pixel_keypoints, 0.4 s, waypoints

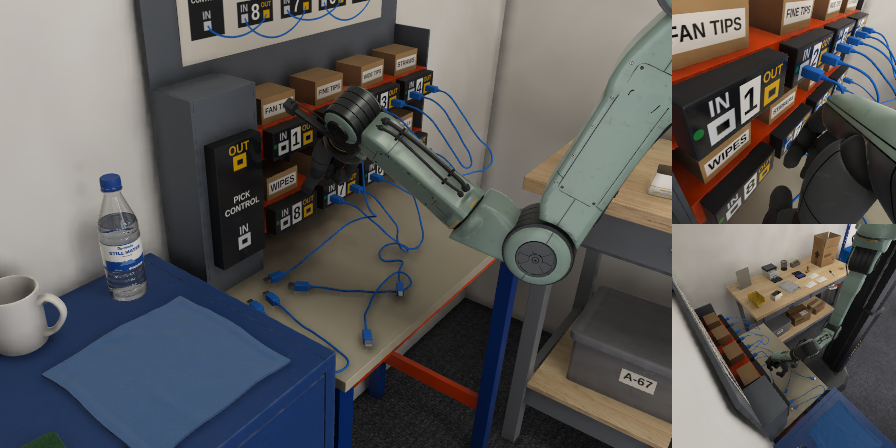R -42 -76 1215, -44 68 58, 39 -44 81, 12, tips 22 34 128, 23 78 131, 8 52 89, -13 48 79. Base. Camera 714, 2 -88 -48

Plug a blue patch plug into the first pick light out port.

R497433514465510503467500500t500500500i500500500m500500500r500500500 B500500500
